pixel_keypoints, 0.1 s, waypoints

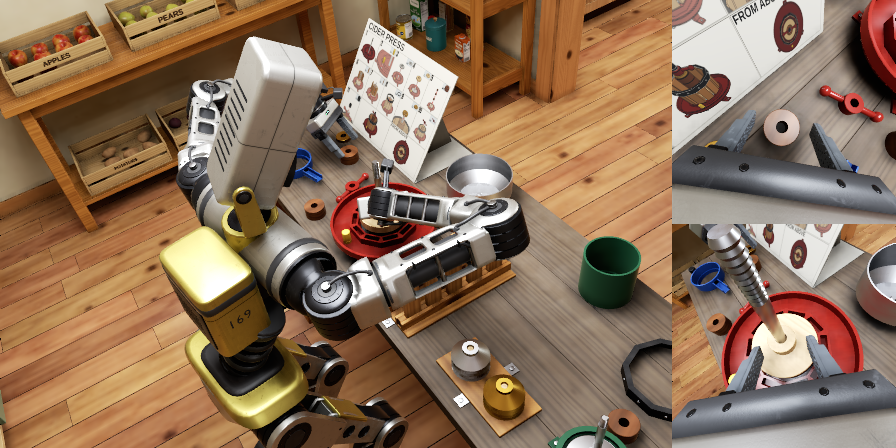R 110 -41 1496, 6 -1 100, 99 -15 -6, 60. L 29 -221 1790, 63 70 33, -44 67 -59, 76. Base. Camera 1139, -16 -71 -69

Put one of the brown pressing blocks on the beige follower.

R564469455541475460583466459 L484345511504408511518377511 B500500500
